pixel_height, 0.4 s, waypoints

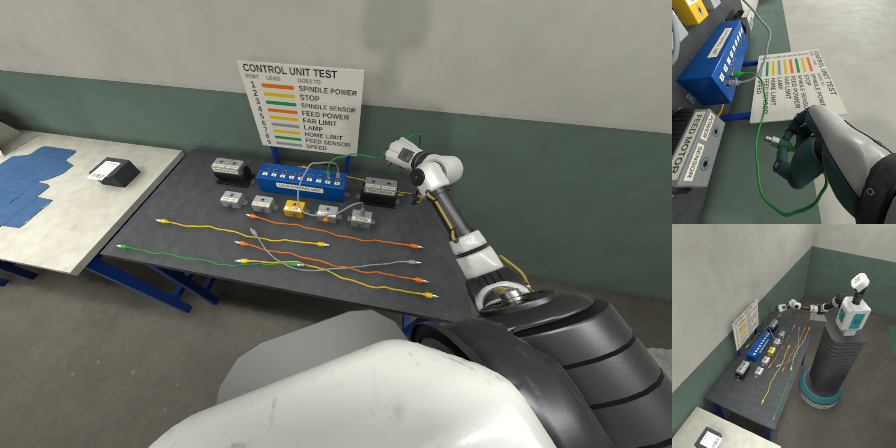R 190 499 625, 5 62 78, -88 -33 33, 3, tips 18 34 106, 19 58 108, 7 45 63, -10 42 56, -22 42 51. Base. Head -18 55. Camera 730, 0 82 57, 100 0 0

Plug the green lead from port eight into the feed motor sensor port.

R391162200520474475497t503524484i505477483m500499501r500500500l500500500 B500500500 E500500
